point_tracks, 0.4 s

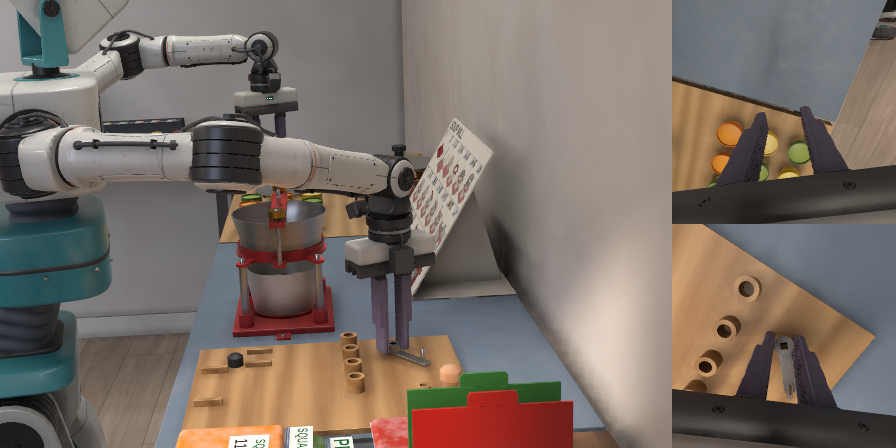R 87 180 1427, 4 97 26, 90 -15 41, 23. L -142 -124 2029, 5 97 26, -89 16 -43, 40. Base. Camera 571, -4 -97 -26
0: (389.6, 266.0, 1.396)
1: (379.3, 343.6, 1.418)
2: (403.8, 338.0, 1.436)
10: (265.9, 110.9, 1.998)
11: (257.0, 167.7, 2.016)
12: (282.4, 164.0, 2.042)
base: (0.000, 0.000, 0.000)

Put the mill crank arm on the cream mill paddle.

0: (381.5, 228.6, 1.394)
1: (377.8, 305.5, 1.422)
2: (390.1, 303.5, 1.428)
10: (266.0, 110.8, 1.998)
11: (257.0, 167.7, 2.016)
12: (282.5, 164.0, 2.042)
